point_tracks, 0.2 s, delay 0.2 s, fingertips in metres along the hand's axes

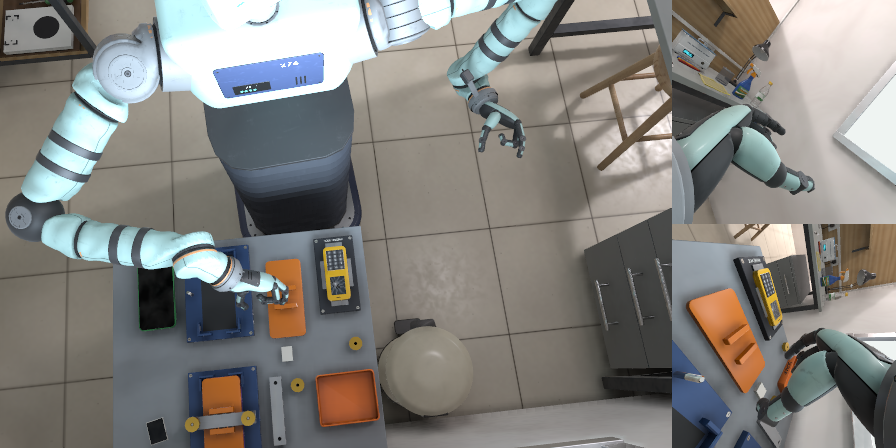R -141 159 1083, 5 70 71, 99 -10 3, 40, tips 13 2 101, 13 74 99, 5 36 63. L 344 -154 1144, -23 93 -28, -96 -18 21, 44, tips 13 0 105, 13 -77 105, 5 -37 63. Camera 1179, 0 -26 -97
0: (254.3, 263.9, 0.998)
1: (248.2, 305.1, 1.082)
2: (278.8, 301.8, 1.084)
3 thumb: (0.013, 0.002, 0.101)
4 index: (0.013, 0.074, 0.099)
5 middle: (0.005, 0.036, 0.063)
10: (508.4, 99.2, 1.177)
11: (484.5, 146.9, 1.150)
12: (516.0, 151.6, 1.137)
13 thumb: (0.013, 0.000, 0.105)
14 index: (0.013, -0.077, 0.105)
15 middle: (0.005, -0.037, 0.063)

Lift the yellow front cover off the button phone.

0: (254.2, 263.9, 0.998)
1: (252.5, 304.7, 1.082)
2: (274.4, 302.3, 1.084)
3 thumb: (0.013, 0.010, 0.091)
4 index: (0.013, 0.069, 0.091)
5 middle: (0.006, 0.036, 0.063)
10: (494.2, 137.5, 1.149)
11: (455.8, 181.8, 1.152)
12: (475.4, 190.5, 1.129)
13 thumb: (0.013, -0.016, 0.104)
14 index: (0.013, -0.061, 0.105)
15 middle: (0.005, -0.037, 0.062)
